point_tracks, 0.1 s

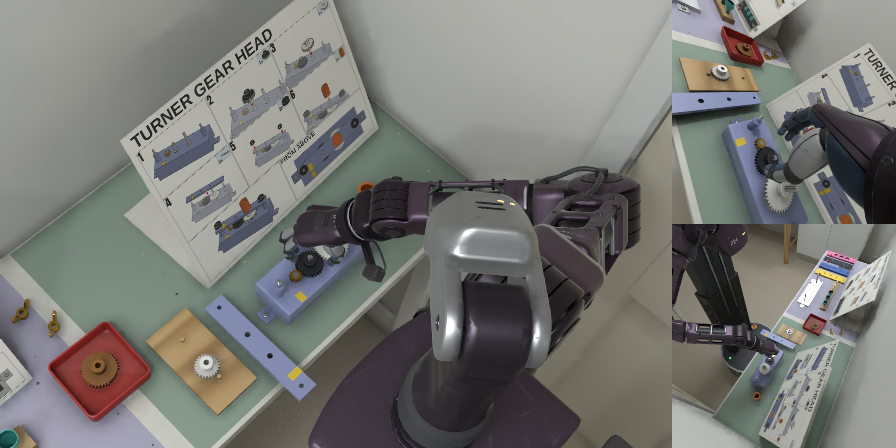R -34 48 1351, -8 45 89, -98 -22 2, 43, tips 13 12 104, 20 67 105, 5 68 105, -9 35 51, -19 34 46. Base. Camera 1323, 8 -47 -88
0: (317.0, 219.1, 1.244)
1: (332.5, 260.3, 1.351)
2: (291.1, 250.9, 1.352)
3: (0.013, 0.012, 0.104)
4: (0.020, 0.067, 0.105)
5: (0.005, 0.068, 0.105)
6: (-0.009, 0.035, 0.051)
7: (-0.019, 0.034, 0.046)
base: (0.000, 0.000, 0.000)

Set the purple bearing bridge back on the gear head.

0: (294.8, 246.7, 1.222)
1: (312.4, 280.8, 1.333)
2: (268.5, 284.2, 1.324)
3: (0.013, 0.011, 0.104)
6: (-0.008, 0.034, 0.053)
7: (-0.018, 0.033, 0.048)
